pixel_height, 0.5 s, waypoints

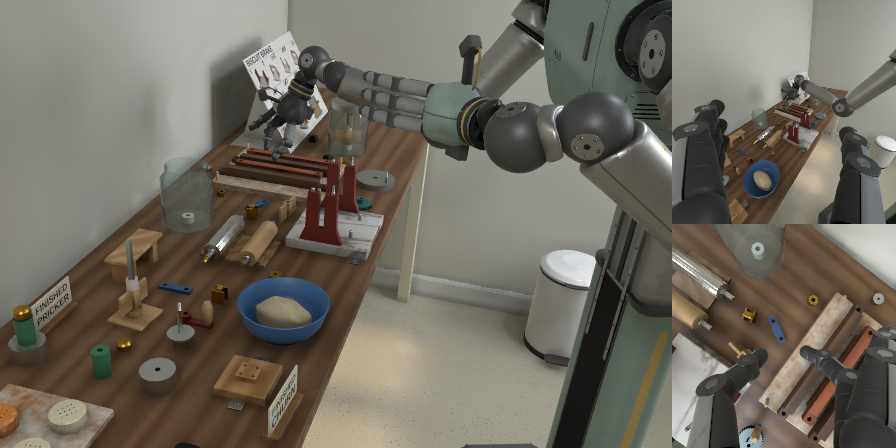R -119 643 1591, -40 91 -12, -43 -7 90, 36, tips 0 -28 145, 23 99 132, 0 26 146, -23 102 129. L 131 288 925, -36 13 92, 93 11 35, 126, tips 0 76 145, 23 -74 147, 0 -74 147, -23 -74 147. Base. Camera 792, 3 47 88, 100 -6 0

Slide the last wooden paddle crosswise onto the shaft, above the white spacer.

R284175099501433490501t500499500i500503497m500500499r500500499 L418097504 B500501500
